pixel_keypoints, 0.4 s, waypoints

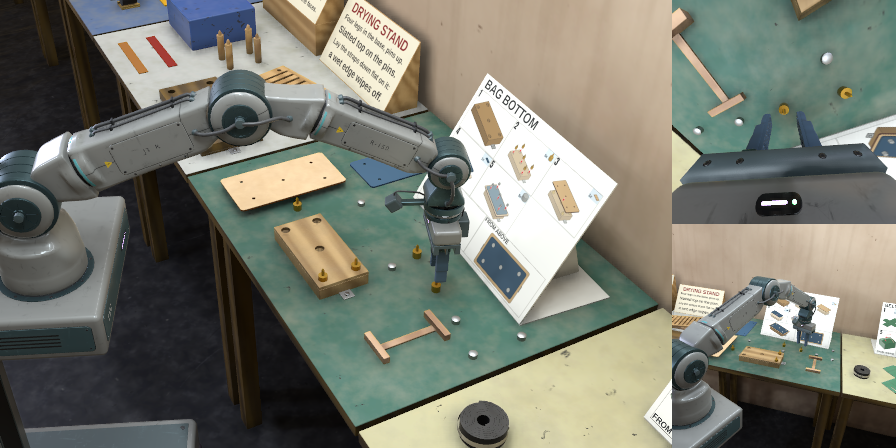R 185 79 1610, 0 80 60, -8 -59 80, 36. Base. Camera 1090, 0 -80 -60

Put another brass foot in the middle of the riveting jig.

R604492505602585507597559504
